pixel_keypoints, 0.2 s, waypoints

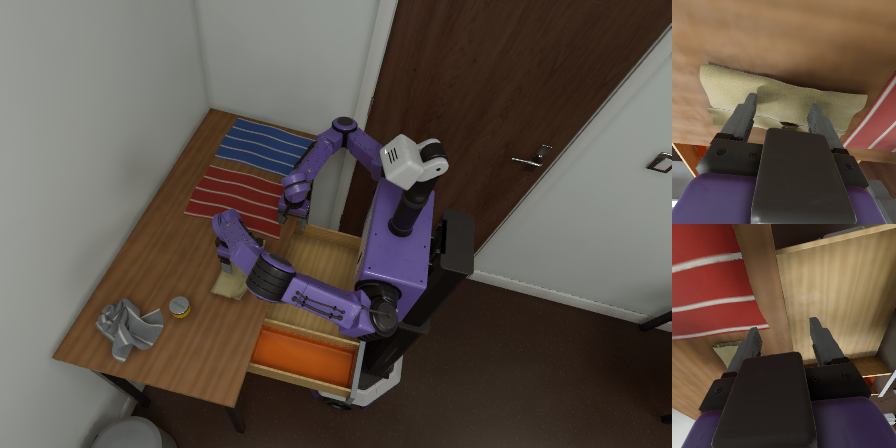R -153 -4 1402, -14 57 81, 97 26 -1, 70. L -343 119 1332, -14 56 81, 26 -77 58, 74. Base. Camera 1365, 14 -56 -82

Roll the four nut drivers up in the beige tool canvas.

R458466500 L394521495404535494391565499 B500500500
